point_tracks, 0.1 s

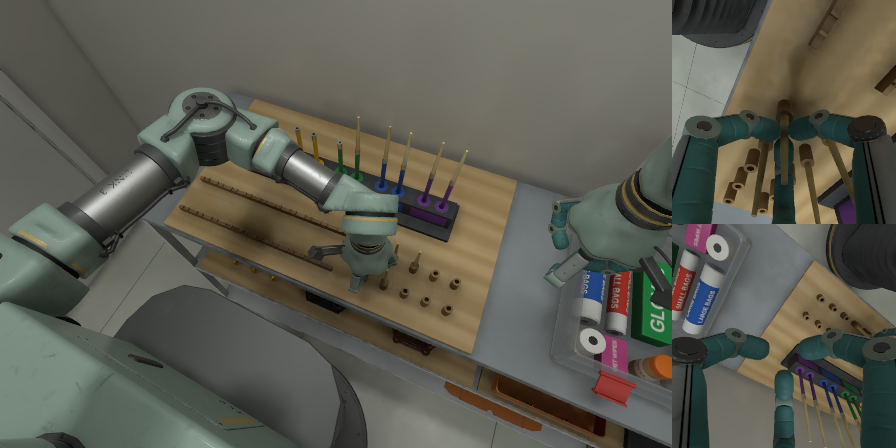R 313 50 496, 3 46 89, -94 -28 18, 29, tips 0 -23 132, 20 11 132, -19 11 132. L 58 95 743, 4 47 88, -58 -71 40, 9, tips 0 13 132, 10 -6 132, -11 -6 132. Base. Camera 1565, -4 -46 -89
0: (624.6, 218.4, 0.390)
1: (584.7, 265.6, 0.492)
2: (546.3, 254.7, 0.501)
3: (0.000, -0.023, 0.132)
4: (0.020, 0.011, 0.132)
5: (-0.019, 0.011, 0.132)
10: (365.9, 245.6, 0.637)
11: (359.2, 264.5, 0.749)
12: (367.9, 275.3, 0.737)
13: (0.000, 0.013, 0.132)
14: (0.010, -0.006, 0.132)
15: (-0.011, -0.006, 0.132)
base: (0.000, 0.000, 0.000)

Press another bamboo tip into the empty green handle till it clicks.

0: (625.0, 218.8, 0.390)
1: (584.8, 265.8, 0.492)
2: (546.6, 254.9, 0.501)
4: (0.019, 0.012, 0.132)
10: (365.2, 249.4, 0.651)
11: (360.0, 268.7, 0.761)
12: (366.3, 276.5, 0.753)
13: (0.000, 0.011, 0.131)
14: (0.007, -0.004, 0.130)
15: (-0.007, -0.004, 0.131)
